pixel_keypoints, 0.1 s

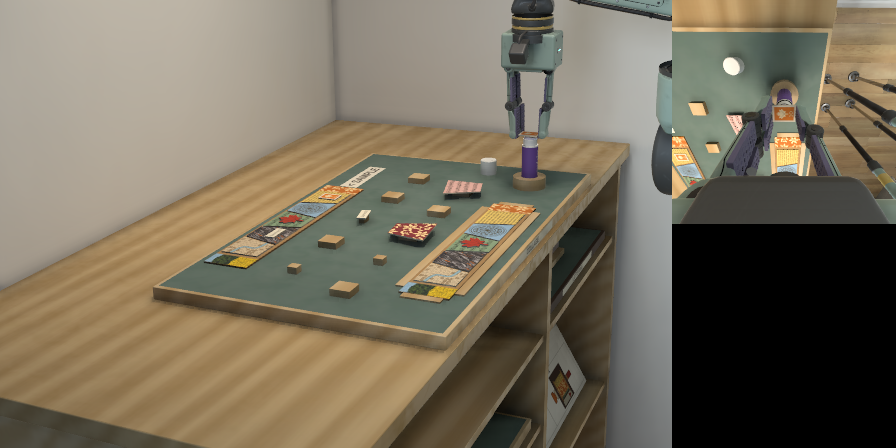R 306 -156 1663, 4 94 33, 90 11 -43, 29. Camera 527, -4 -94 -33

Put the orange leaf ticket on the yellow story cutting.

R692231497679343496704345498
